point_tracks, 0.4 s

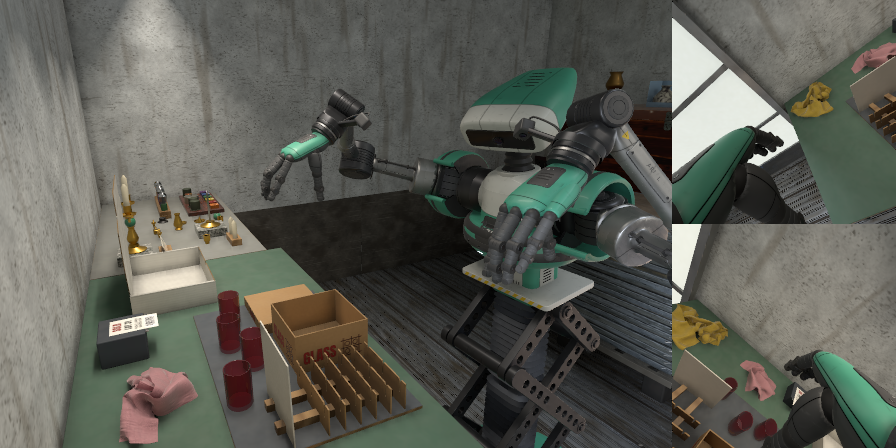R -84 -60 948, -13 97 23, -85 1 -53, 96, tips 15 -12 123, 21 106 124, 4 106 125, -13 107 122, -28 104 102. L 258 51 623, 3 96 29, 87 -17 46, 96, tips 15 12 123, 21 -106 124, 4 -106 125, -13 -107 122, -28 -104 102. Base. Camera 651, -2 -96 -29
0: (301.5, 136.9, 0.921)
1: (319.1, 194.9, 0.979)
2: (269.7, 193.7, 0.918)
3: (0.015, -0.012, 0.123)
4: (0.021, 0.106, 0.124)
5: (0.004, 0.106, 0.125)
6: (-0.013, 0.107, 0.122)
7: (-0.028, 0.104, 0.102)
10: (529.5, 174.6, 0.588)
11: (548.4, 251.9, 0.650)
12: (491.1, 269.0, 0.597)
13: (0.015, 0.012, 0.123)
14: (0.021, -0.106, 0.124)
15: (0.004, -0.106, 0.125)
16: (-0.013, -0.107, 0.122)
17: (-0.028, -0.104, 0.102)
base: (0.000, 0.000, 0.000)

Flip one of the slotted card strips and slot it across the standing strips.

0: (303.6, 153.0, 0.925)
1: (329.7, 205.3, 0.987)
2: (280.7, 213.4, 0.934)
